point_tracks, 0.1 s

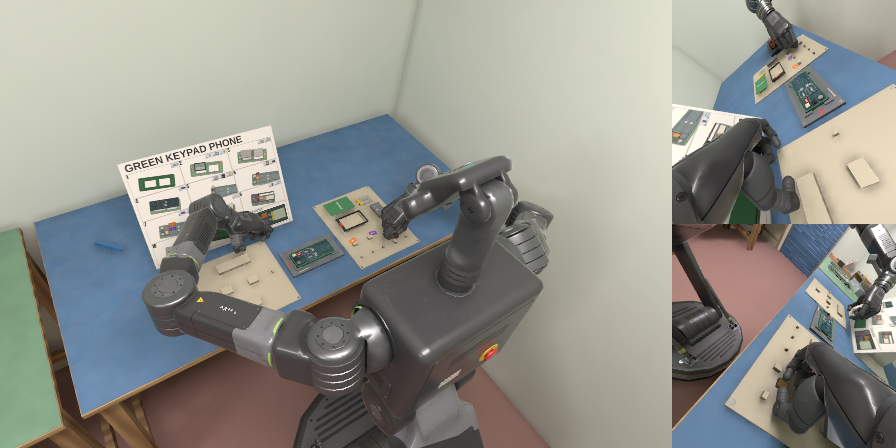R 183 38 1363, -8 68 73, -81 39 -44, 3, tips 18 33 106, 18 59 108, 6 43 69, -10 40 61, -21 39 56. L -237 63 1243, -9 67 74, -79 41 -46, 29, tips 16 -16 107, 16 -78 108, 6 -44 74, -10 -40 66, -22 -39 60. Base. Camera 1015, 9 -67 -74
0: (400.3, 208.5, 1.275)
1: (395.9, 233.7, 1.368)
2: (390.5, 236.7, 1.357)
3: (0.018, 0.033, 0.106)
4: (0.018, 0.059, 0.108)
5: (0.006, 0.043, 0.069)
6: (-0.010, 0.040, 0.061)
7: (-0.021, 0.039, 0.056)
10: (250.0, 216.6, 1.155)
11: (244.8, 248.7, 1.232)
12: (259.9, 241.3, 1.255)
13: (0.016, -0.016, 0.107)
14: (0.016, -0.078, 0.108)
15: (0.006, -0.044, 0.074)
16: (-0.010, -0.040, 0.066)
17: (-0.022, -0.039, 0.060)
base: (0.000, 0.000, 0.000)

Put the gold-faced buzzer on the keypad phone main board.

0: (400.4, 208.3, 1.274)
1: (395.7, 233.7, 1.367)
2: (390.9, 236.4, 1.358)
3: (0.018, 0.035, 0.105)
4: (0.018, 0.056, 0.106)
5: (0.006, 0.043, 0.068)
6: (-0.010, 0.041, 0.059)
7: (-0.021, 0.040, 0.054)
10: (250.0, 216.6, 1.155)
11: (244.8, 248.7, 1.232)
12: (260.0, 241.2, 1.255)
13: (0.015, -0.017, 0.107)
14: (0.016, -0.077, 0.108)
15: (0.006, -0.043, 0.074)
17: (-0.021, -0.039, 0.059)
